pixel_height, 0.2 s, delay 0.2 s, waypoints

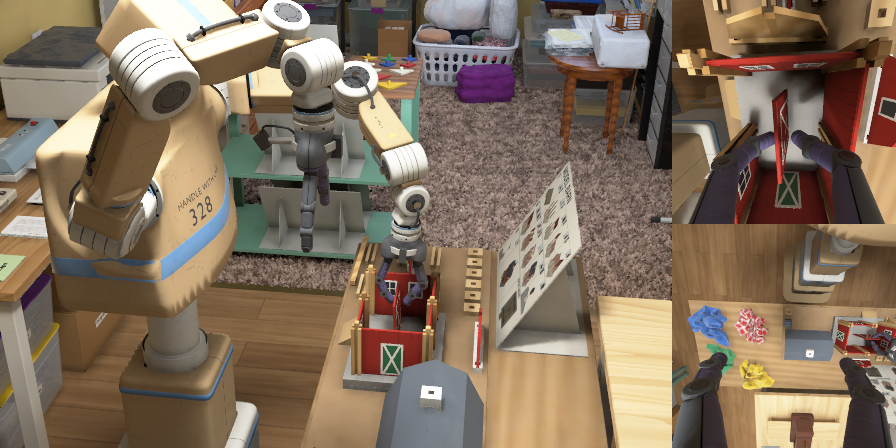R -38 646 1261, 0 100 0, 16 0 99, 126, tips 0 -74 146, 0 74 147. L 117 1050 1683, -7 100 0, 99 7 -15, 16, tips 0 17 146, 0 -16 146. Base. Camera 1181, -1 46 89, 100 1 0

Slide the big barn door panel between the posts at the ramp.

R315218535500500500500 L399298129500500500501t500501500i500500500 B500500501
